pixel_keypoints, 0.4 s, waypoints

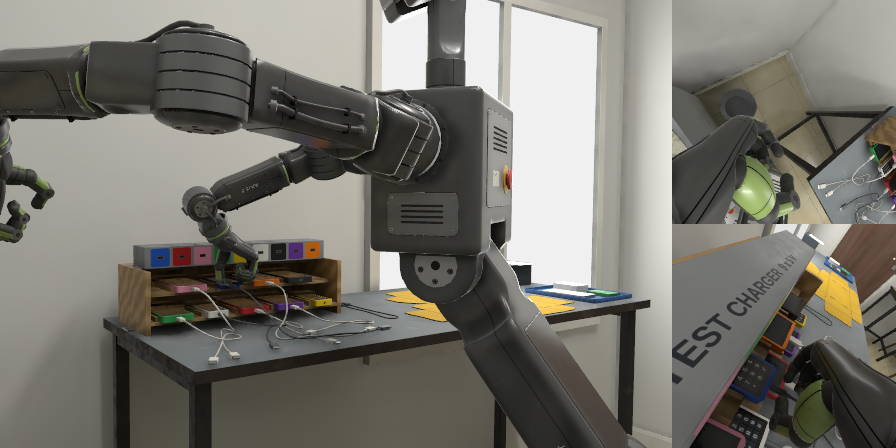R -229 144 1475, -9 98 17, 82 -2 58, 8, tips 17 30 107, 18 64 108, 6 44 73, -10 40 64, -21 38 58. L -403 -7 872, 42 39 82, 64 -77 3, 12, tips 17 -28 106, 17 -66 107, 6 -43 74, -10 -40 66, -22 -39 60. Base. Camera 303, 1 -100 -5

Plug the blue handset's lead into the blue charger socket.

R407513492399590492407590490t500500500i500500500m500500501r500500502l500500501 L132432500208480500195502500t500500500i500500500m500500500r500500500l501500499
